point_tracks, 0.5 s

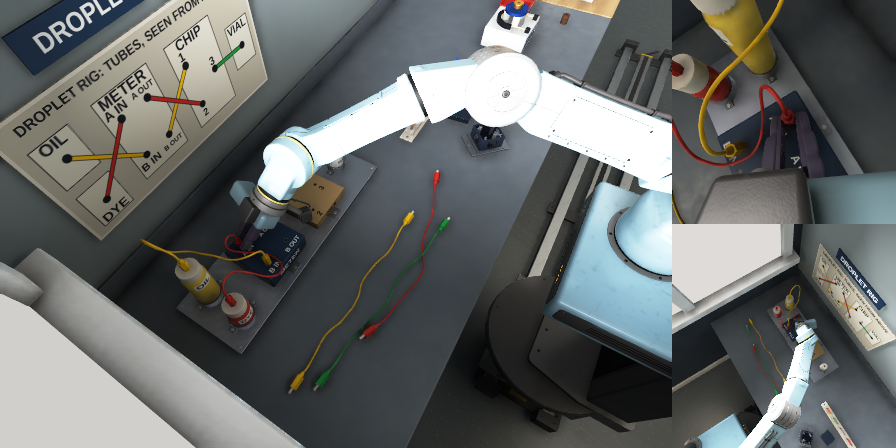R -170 33 735, -52 75 41, -60 -66 45, 12. Camera 1545, -6 -52 -85
0: (273.4, 190.6, 0.686)
1: (248.4, 246.7, 0.728)
2: (239.8, 235.0, 0.742)

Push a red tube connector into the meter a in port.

0: (274.7, 189.7, 0.683)
1: (250.8, 248.1, 0.722)
2: (239.5, 232.5, 0.741)
